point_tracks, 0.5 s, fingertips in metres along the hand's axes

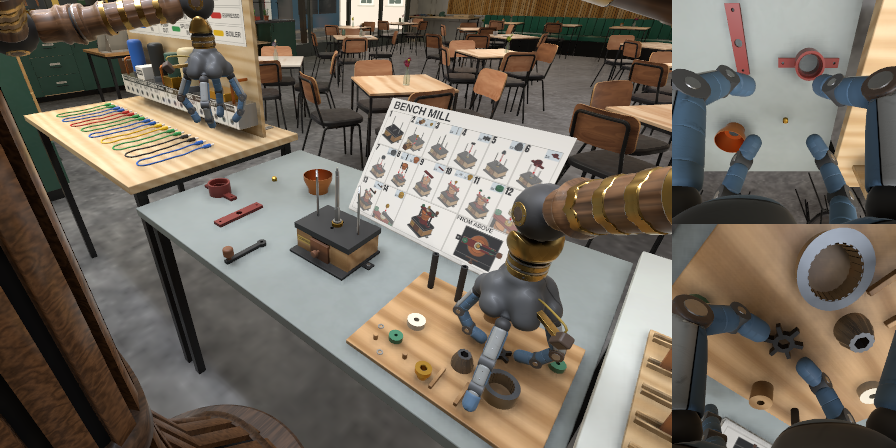R 292 225 671, 0 86 51, -78 -32 53, 47, tips 0 -33 162, 146 0 158, 0 34 163, -146 0 158. L -344 -309 1074, 0 85 52, -100 3 -5, 88, tips 0 54 179, 54 0 179, 0 -54 179, -53 0 179. Base. Camera 1343, 0 -85 -52
0: (514.6, 298.3, 0.609)
1: (517.6, 358.3, 0.653)
2: (479.7, 339.8, 0.688)
3 thumb: (0.000, -0.033, 0.162)
4 index: (0.146, 0.000, 0.158)
5 middle: (0.000, 0.034, 0.163)
6 ring: (-0.146, 0.000, 0.158)
10: (207.6, 70.8, 1.011)
11: (195.8, 115.7, 1.072)
12: (234.1, 115.1, 1.076)
13 thumb: (0.000, 0.054, 0.179)
14 index: (0.054, 0.000, 0.179)
15 middle: (0.000, -0.054, 0.179)
16 ring: (-0.053, 0.000, 0.179)
base: (0.000, 0.000, 0.000)

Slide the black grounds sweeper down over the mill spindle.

0: (513.4, 302.1, 0.614)
1: (514.8, 360.7, 0.659)
2: (480.2, 343.5, 0.692)
3 thumb: (0.000, -0.030, 0.163)
5 middle: (0.000, 0.030, 0.163)
6 ring: (-0.146, 0.000, 0.157)
10: (207.5, 70.8, 1.011)
11: (195.8, 115.7, 1.071)
12: (234.0, 115.1, 1.076)
14 index: (0.053, 0.000, 0.179)
16 ring: (-0.054, 0.000, 0.179)
